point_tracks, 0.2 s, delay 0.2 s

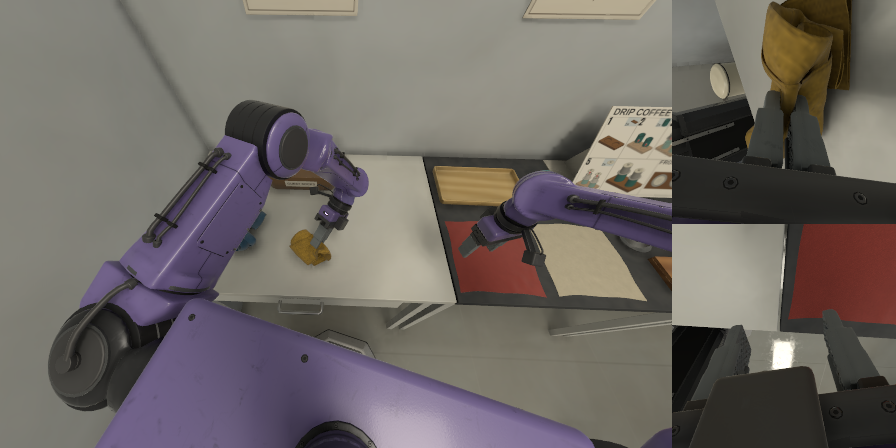R 360 60 569, 0 53 85, 97 -19 12, 64. L -58 57 685, -49 82 30, 47 -5 88, 10. Base. Head 17 58. Camera 1474, 0 -53 -85
0: (507.6, 221.2, 0.467)
1: (461.7, 250.1, 0.563)
2: (491.6, 243.3, 0.574)
10: (335.3, 208.7, 0.649)
11: (318.7, 241.0, 0.698)
12: (313.5, 242.1, 0.672)
base: (0.000, 0.000, 0.000)
head: (0.296, 1.013)

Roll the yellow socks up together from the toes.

0: (507.7, 221.1, 0.467)
1: (461.7, 250.0, 0.564)
2: (491.6, 243.3, 0.574)
10: (342.1, 210.4, 0.695)
11: (323.7, 241.4, 0.734)
12: (317.5, 241.1, 0.693)
head: (0.295, 1.013)
